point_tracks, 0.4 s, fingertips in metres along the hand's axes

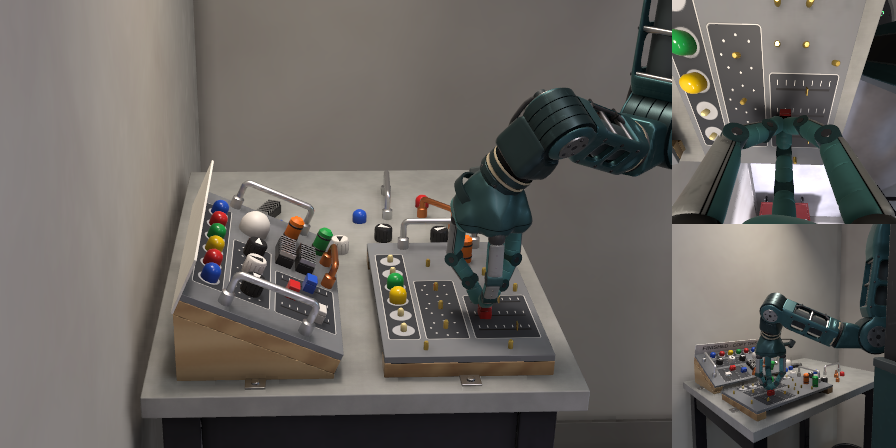R 183 86 1380, -2 92 39, 90 19 -40, 0, tips 0 -8 152, 4 2 151, -5 3 151. Base. Camera 1546, 1 -92 -40
0: (490.8, 202.9, 1.333)
1: (476.2, 291.4, 1.384)
2: (491.6, 294.9, 1.376)
3 thumb: (0.000, -0.008, 0.152)
4 index: (0.004, 0.002, 0.151)
5 middle: (-0.005, 0.003, 0.151)
base: (0.000, 0.000, 0.000)

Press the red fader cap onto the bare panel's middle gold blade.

0: (487.6, 187.7, 1.345)
1: (461.5, 272.6, 1.405)
2: (502.9, 282.1, 1.381)
3 thumb: (0.000, -0.029, 0.152)
4 index: (0.025, 0.014, 0.152)
5 middle: (-0.024, 0.014, 0.152)
